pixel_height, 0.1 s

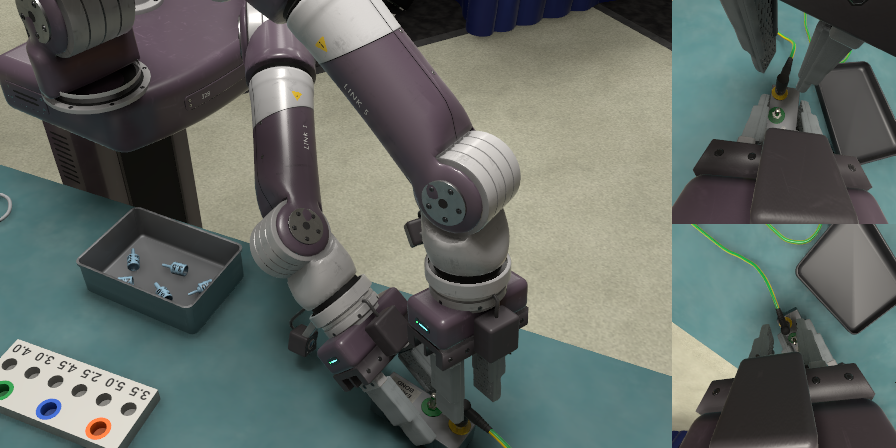R 123 557 386, 11 98 -17, -85 0 -53, 34. L 96 609 397, 63 59 -50, -63 1 -78, 40. Camera 638, 0 67 74, 100 0 0

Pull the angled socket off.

R469398078500500500500 L430421011501500501461
